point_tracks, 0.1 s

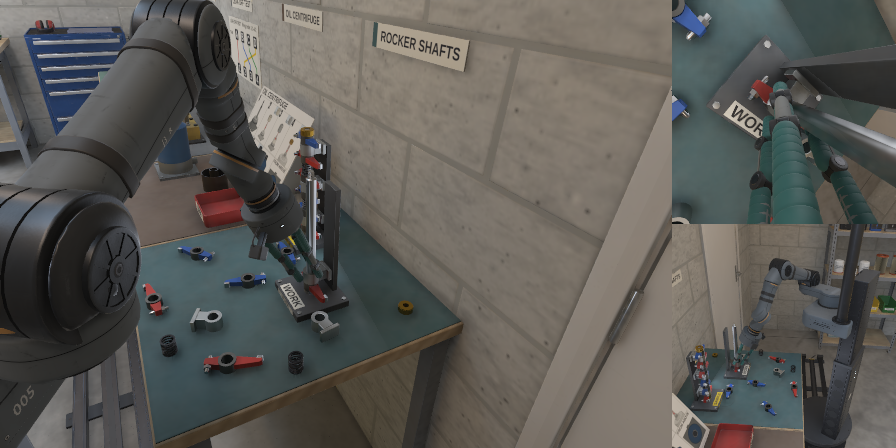R -59 95 877, 35 69 64, 83 -55 14, 35. Base. Camera 608, 3 -86 -51
0: (282.7, 229.5, 0.800)
1: (296.0, 275.5, 0.873)
2: (318.0, 260.7, 0.881)
base: (0.000, 0.000, 0.000)

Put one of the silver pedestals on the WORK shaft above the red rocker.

0: (282.7, 229.9, 0.801)
1: (294.0, 277.3, 0.873)
2: (320.0, 259.8, 0.882)
